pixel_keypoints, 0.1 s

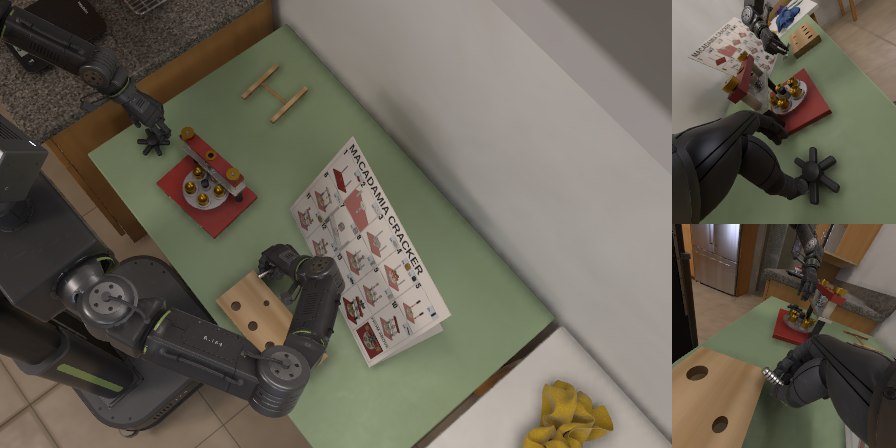R -157 106 1545, -42 40 81, -54 -83 14, 6, tips 12 28 104, 20 46 105, 5 47 105, -8 34 48, -18 34 44. L -440 -221 1619, -4 35 94, -88 -46 13, 58, tips 13 -4 105, 20 -75 105, 5 -74 105, -8 -34 55, -18 -33 50. Base. Camera 1550, 4 -33 -94

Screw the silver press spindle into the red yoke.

R448537487434567493429556491t502518493i498491496m500492496r499501499l500500500 L300293462297335461324349463t500490500i500504500m500505500r500500499l500500499 B500500500
